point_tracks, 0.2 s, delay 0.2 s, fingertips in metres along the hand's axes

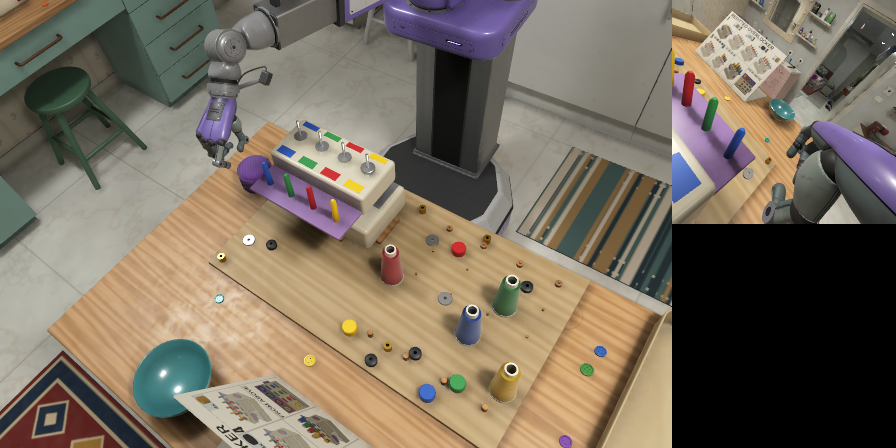R -215 -136 1147, 17 65 74, -38 73 -56, 19, tips 17 21 105, 17 75 105, 6 37 86, -9 31 78, -18 32 70. Base. Camera 1037, -11 -57 -81
0: (215.6, 114.1, 1.058)
1: (238.6, 153.0, 1.158)
2: (229.6, 165.4, 1.136)
3 thumb: (0.017, 0.021, 0.105)
4 index: (0.017, 0.075, 0.105)
5 middle: (0.006, 0.037, 0.086)
6 ring: (-0.009, 0.031, 0.078)
7 little: (-0.018, 0.032, 0.070)
base: (0.000, 0.000, 0.000)

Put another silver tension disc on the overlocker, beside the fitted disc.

0: (212.6, 142.9, 1.076)
1: (233.7, 177.6, 1.179)
2: (230.0, 190.8, 1.154)
5 middle: (0.006, 0.037, 0.087)
7 little: (-0.018, 0.033, 0.070)
